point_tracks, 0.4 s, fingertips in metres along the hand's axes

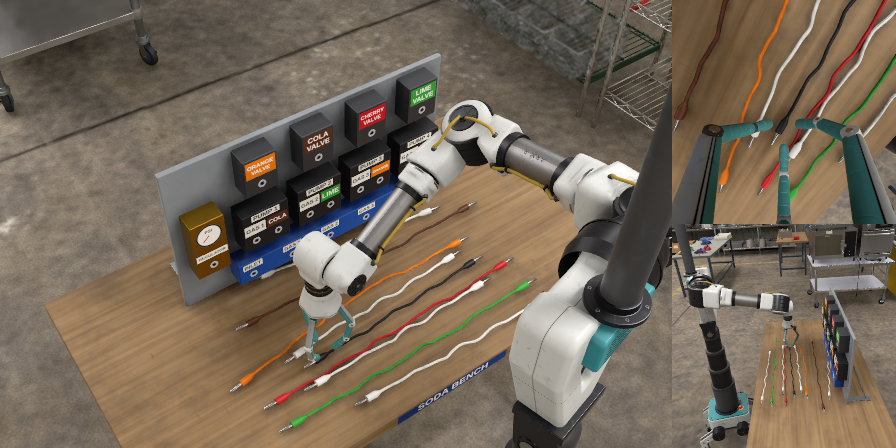R -29 261 1738, 1 69 73, 59 58 -56, 40, tips 0 -26 200, 23 13 200, -23 13 200. Base. Camera 1492, -1 -69 -73
0: (320.0, 311.0, 1.651)
1: (313.4, 336.0, 1.755)
2: (329.6, 354.7, 1.721)
3 thumb: (0.000, -0.026, 0.200)
4 index: (0.023, 0.013, 0.200)
5 middle: (-0.023, 0.013, 0.200)
base: (0.000, 0.000, 0.000)

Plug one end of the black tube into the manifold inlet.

0: (319.9, 316.8, 1.657)
1: (316.3, 345.2, 1.754)
2: (326.3, 356.4, 1.734)
3 thumb: (0.000, -0.013, 0.196)
4 index: (0.007, 0.004, 0.194)
5 middle: (-0.007, 0.004, 0.194)
